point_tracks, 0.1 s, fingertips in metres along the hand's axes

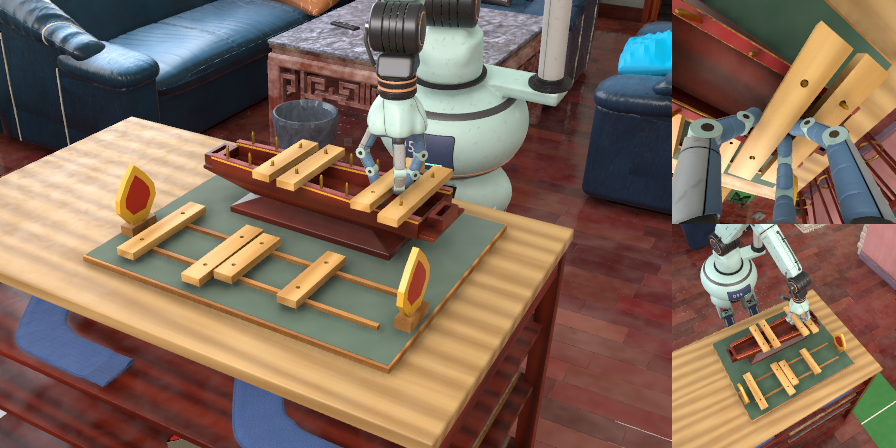R 98 -66 1321, 3 88 47, 88 20 -44, 26, tips 0 -36 147, 9 9 145, -12 8 144. Base. Camera 711, 1 -87 -49
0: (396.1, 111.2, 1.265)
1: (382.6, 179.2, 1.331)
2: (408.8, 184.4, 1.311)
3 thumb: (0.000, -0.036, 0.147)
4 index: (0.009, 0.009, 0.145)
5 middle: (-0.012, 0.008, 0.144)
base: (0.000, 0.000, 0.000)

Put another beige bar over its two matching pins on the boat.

0: (396.0, 114.8, 1.268)
1: (386.7, 183.4, 1.331)
2: (404.2, 186.9, 1.317)
3 thumb: (0.000, -0.022, 0.143)
4 index: (0.008, -0.002, 0.142)
5 middle: (-0.014, 0.003, 0.143)
